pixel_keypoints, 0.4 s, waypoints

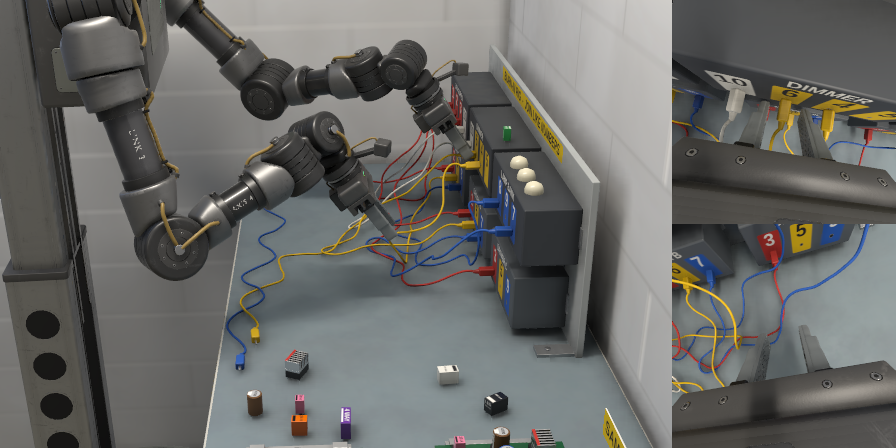R 91 5 1646, 60 72 36, 3 43 -90, 37. L 250 -146 1843, 59 73 34, 2 40 -92, 37. Base. Camera 813, -2 -91 -41

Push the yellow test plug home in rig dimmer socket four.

R510427500 L589309498625388498621374498 B500500501
